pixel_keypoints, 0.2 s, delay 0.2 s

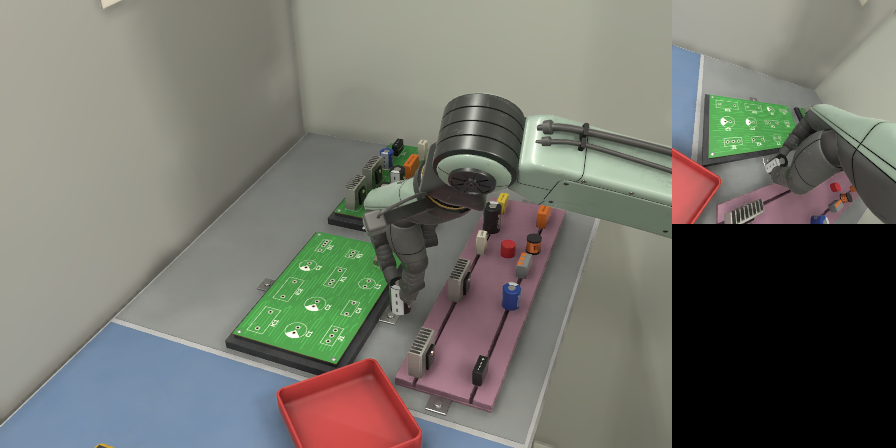R 74 65 834, 7 83 56, -38 -50 78, 8, tips 19 37 148, 21 75 150, 8 52 77, -13 50 69. Base. Camera 603, -7 -83 -56

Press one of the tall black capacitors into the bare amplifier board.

R469465496482603499476588492t501511497i502489497m500501498r499502498 B500500500
